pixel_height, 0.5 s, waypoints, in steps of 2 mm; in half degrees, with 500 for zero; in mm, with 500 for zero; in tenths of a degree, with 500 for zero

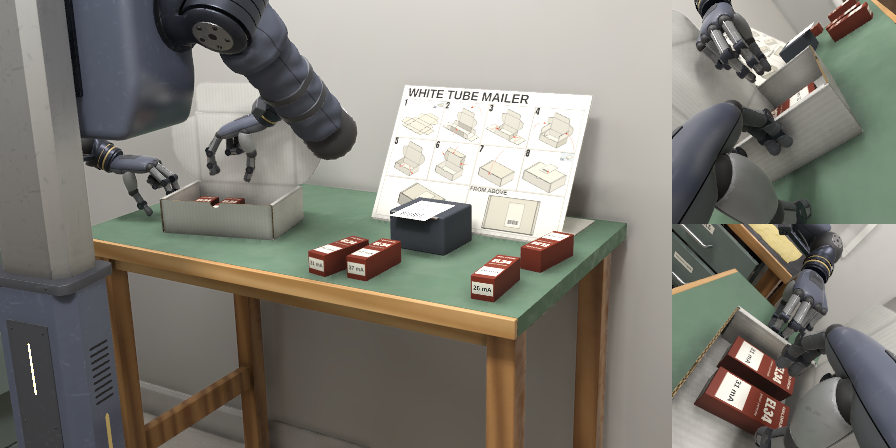R -238 438 1897, -16 99 6, -93 -17 33, 59, tips 15 9 125, 24 84 126, 6 83 125, -10 41 60, -22 40 54. L -404 514 1950, 45 89 -12, -85 46 24, 52, tips 15 -13 125, 24 -80 125, 6 -80 125, -9 -40 66, -21 -39 60. Base. Camera 1355, -1 28 96, 100 4 0

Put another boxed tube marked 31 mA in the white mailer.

R298174461500561501501t500499500i500501500m500500500r500500506l500500504 L159202421500500500499t500500500i500500500m500500500r500500500l500500500 B500500500
